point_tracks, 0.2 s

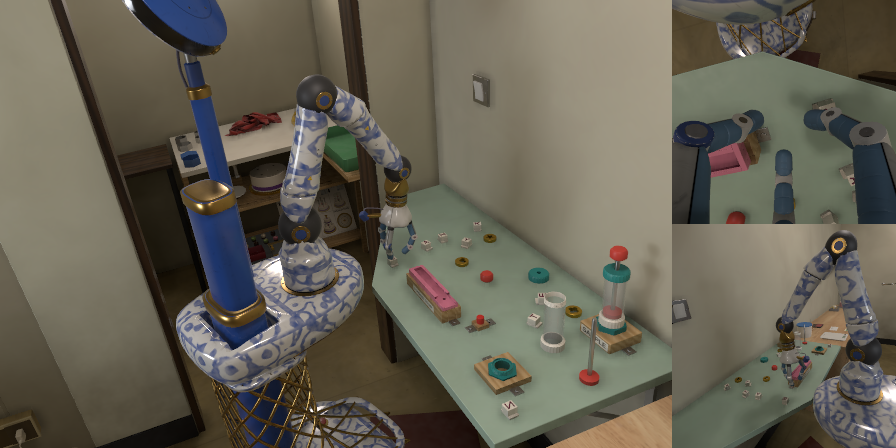R 167 74 1700, 1 88 47, 41 -43 81, 44, tips 0 -30 146, 26 15 147, -26 15 147. Camera 980, -13 -87 -47
0: (394.8, 211.6, 1.644)
1: (389.4, 254.0, 1.674)
2: (396.7, 243.7, 1.726)
3: (0.000, -0.030, 0.146)
4: (0.026, 0.015, 0.147)
5: (-0.026, 0.015, 0.147)

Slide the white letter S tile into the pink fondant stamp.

0: (389.4, 206.4, 1.685)
1: (390.6, 248.3, 1.713)
2: (393.1, 237.3, 1.768)
4: (0.026, 0.015, 0.146)
5: (-0.026, 0.015, 0.146)
